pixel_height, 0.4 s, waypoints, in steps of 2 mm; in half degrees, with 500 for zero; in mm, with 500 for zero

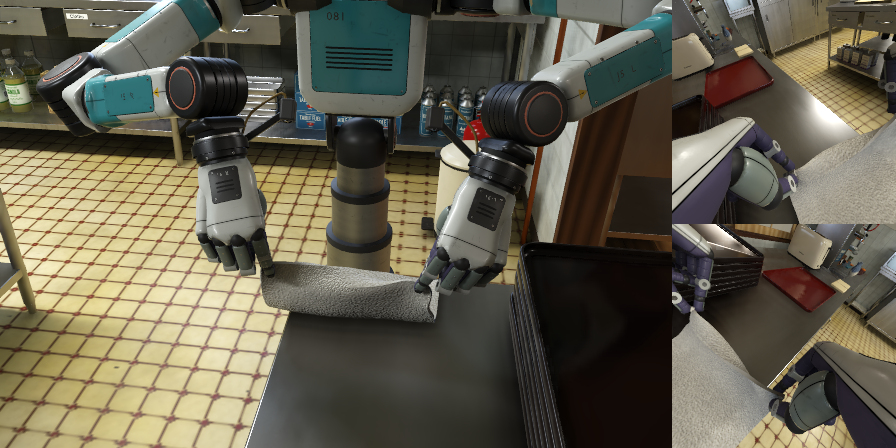R -88 425 618, 18 97 16, 11 15 -98, 0, tips 17 38 123, 22 55 121, 6 36 87, -9 31 78, -18 32 70. L 109 426 587, -32 92 22, 22 -15 96, 0, tips 16 -39 122, 21 -55 121, 6 -34 79, -9 -30 71, -17 -31 63. Camera 1321, 0 51 86, 100 0 0

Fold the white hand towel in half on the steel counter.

R253320428502499500500t500505498i499497499m500499500r500500500l501500501 L423338427503499499501t500496499i499503499m500500500r500500498l501500500
